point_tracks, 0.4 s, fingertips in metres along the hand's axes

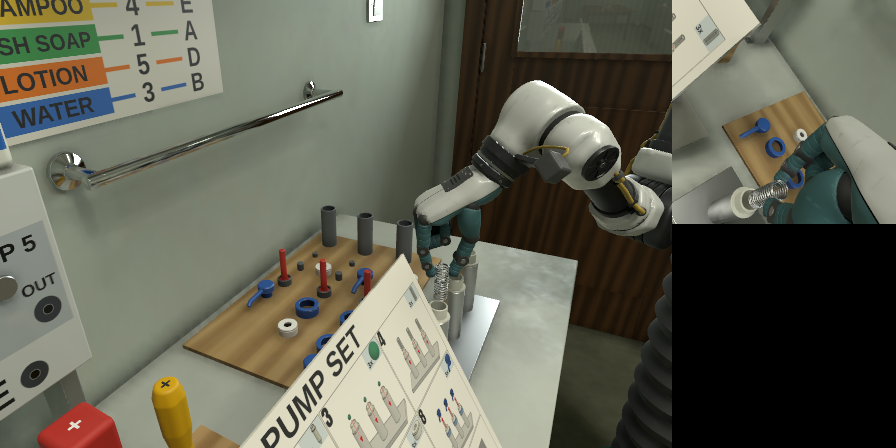R 142 58 635, 2 90 43, -100 1 3, 6, tips 15 31 125, 16 60 126, 6 45 63, -11 42 56, -22 42 51. Base. Camera 515, -3 -90 -43
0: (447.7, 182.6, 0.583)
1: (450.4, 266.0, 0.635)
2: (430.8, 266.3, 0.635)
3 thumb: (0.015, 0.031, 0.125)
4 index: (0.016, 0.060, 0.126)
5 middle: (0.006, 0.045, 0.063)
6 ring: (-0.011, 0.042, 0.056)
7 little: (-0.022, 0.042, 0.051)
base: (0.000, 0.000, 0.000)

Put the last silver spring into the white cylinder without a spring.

0: (445.6, 186.3, 0.586)
1: (446.6, 269.5, 0.637)
2: (431.7, 269.7, 0.637)
3 thumb: (0.016, 0.042, 0.122)
4 index: (0.017, 0.050, 0.123)
5 middle: (0.006, 0.044, 0.063)
